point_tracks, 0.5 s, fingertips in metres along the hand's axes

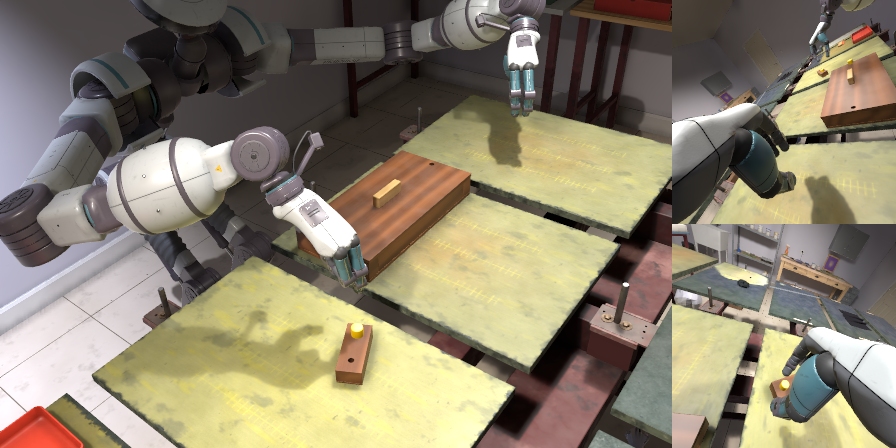R 16 85 1133, 24 71 66, 57 45 -69, 26, tips 22 26 154, 22 90 155, 9 54 93. L 422 -276 1559, 5 93 36, 9 -37 93, 38, tips 21 -29 153, 30 -87 155, 6 -87 155. Base. Camera 863, -7 -81 -59
0: (327.1, 223.0, 1.054)
1: (336.5, 266.7, 1.149)
2: (352.4, 280.2, 1.118)
3 thumb: (0.022, 0.026, 0.154)
4 index: (0.022, 0.090, 0.155)
5 middle: (0.009, 0.054, 0.093)
10: (518.2, 52.2, 1.515)
11: (514.0, 102.3, 1.585)
12: (518.0, 107.3, 1.532)
13 thumb: (0.021, -0.029, 0.153)
14 index: (0.030, -0.087, 0.155)
15 middle: (0.006, -0.087, 0.155)
base: (0.000, 0.000, 0.000)

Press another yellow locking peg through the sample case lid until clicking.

0: (349.1, 234.6, 1.026)
1: (345.5, 285.2, 1.113)
2: (362.4, 299.7, 1.082)
5 middle: (0.009, 0.054, 0.092)
10: (518.1, 52.1, 1.515)
11: (513.9, 102.3, 1.585)
12: (517.9, 107.3, 1.532)
13 thumb: (0.021, -0.029, 0.154)
15 middle: (0.006, -0.088, 0.155)
